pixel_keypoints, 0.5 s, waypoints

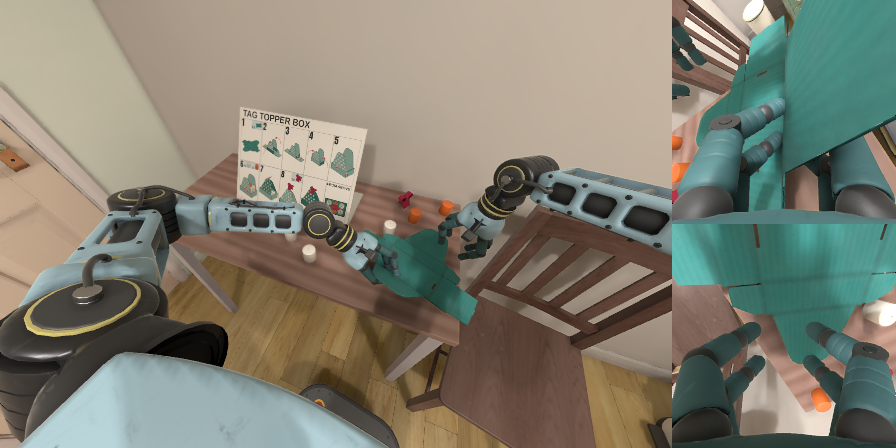R 300 49 560, -11 59 80, -69 -62 37, 39, tips 19 -28 131, 19 27 131, -19 27 131, -19 -27 131. L 130 116 541, 76 57 31, -58 81 -9, 0, tips 19 7 130, 19 -5 130, -19 -6 131, -19 6 130. Base. Head 27 48. Camera 569, 0 -67 -75

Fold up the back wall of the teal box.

R660504563623539585609506556t500501499i500501500m500501500r500499500 L506539435544579457548567460t500482489i500529481m500529480r500472481 B500500500
